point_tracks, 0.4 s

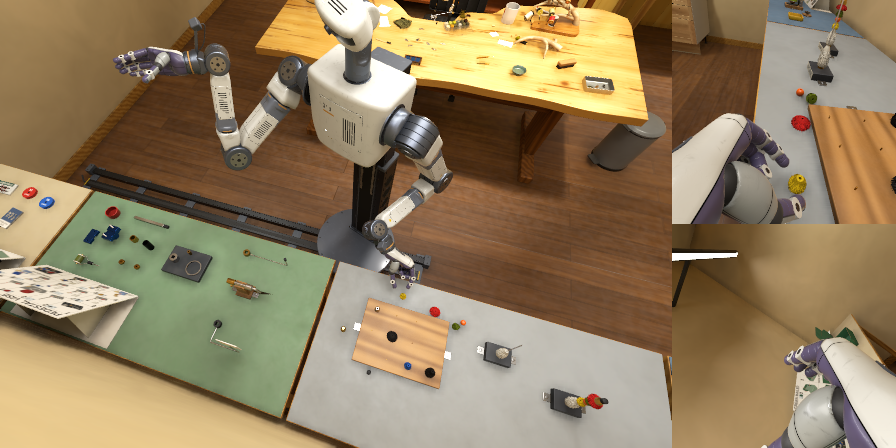R -540 -408 890, -59 65 -47, -80 -52 29, 96, tips 15 -12 123, 21 106 124, 4 106 125, -13 107 122, -28 104 102. L 233 217 1190, -2 97 25, -100 -4 4, 19, tips 15 -23 125, 15 -71 126, 6 -43 74, -10 -40 66, -22 -39 60. Base. Camera 1186, -2 -49 -87
0: (168.9, 50.9, 0.946)
1: (145.5, 78.0, 0.873)
2: (118.1, 61.1, 0.907)
3: (0.015, -0.012, 0.123)
4: (0.021, 0.106, 0.124)
5: (0.004, 0.106, 0.125)
6: (-0.013, 0.107, 0.122)
7: (-0.028, 0.104, 0.102)
10: (403.1, 252.1, 1.159)
11: (395.1, 283.8, 1.191)
12: (406.1, 284.3, 1.189)
13: (0.015, -0.023, 0.125)
14: (0.015, -0.071, 0.126)
15: (0.006, -0.043, 0.074)
16: (-0.010, -0.040, 0.066)
17: (-0.022, -0.039, 0.060)
base: (0.000, 0.000, 0.000)

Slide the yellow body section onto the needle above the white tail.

0: (168.9, 50.9, 0.946)
1: (145.5, 78.1, 0.873)
2: (118.1, 61.2, 0.906)
10: (405.6, 259.9, 1.169)
11: (397.3, 291.1, 1.201)
12: (408.3, 291.7, 1.199)
13: (0.014, -0.023, 0.125)
17: (-0.021, -0.039, 0.060)
